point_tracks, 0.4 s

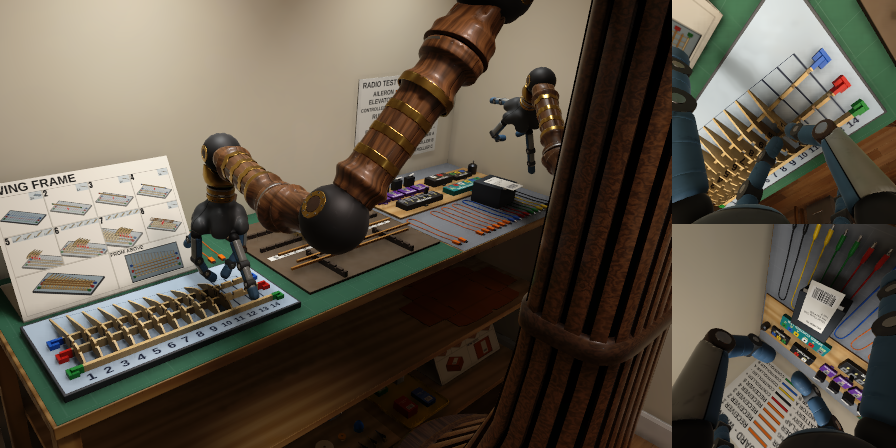R 583 -290 1918, -5 44 90, -95 26 -18, 37, tips 0 -29 163, 146 0 157, 0 28 163, -146 0 158. L -266 111 1299, -10 92 37, 75 -18 64, 10, tips 0 15 179, 145 0 158, 0 -15 178, -142 0 162. Base. Camera 1483, 5 -91 -40
0: (521.1, 114.4, 1.810)
1: (516.6, 134.2, 1.923)
2: (501.4, 138.3, 1.913)
3: (0.000, -0.029, 0.163)
4: (0.146, 0.000, 0.157)
5: (0.000, 0.028, 0.163)
6: (-0.146, 0.000, 0.158)
10: (219.0, 223.3, 1.254)
11: (223.6, 270.6, 1.308)
12: (211.9, 273.7, 1.289)
13: (0.000, 0.015, 0.179)
14: (0.145, 0.000, 0.158)
15: (0.000, -0.015, 0.178)
16: (-0.142, 0.000, 0.162)
base: (0.000, 0.000, 0.000)

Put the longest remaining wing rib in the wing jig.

0: (521.1, 114.5, 1.811)
1: (516.5, 134.3, 1.924)
2: (501.3, 138.4, 1.913)
10: (243.1, 204.1, 1.330)
11: (246.6, 249.5, 1.384)
12: (235.9, 252.2, 1.365)
13: (0.000, 0.015, 0.178)
16: (-0.147, 0.000, 0.156)
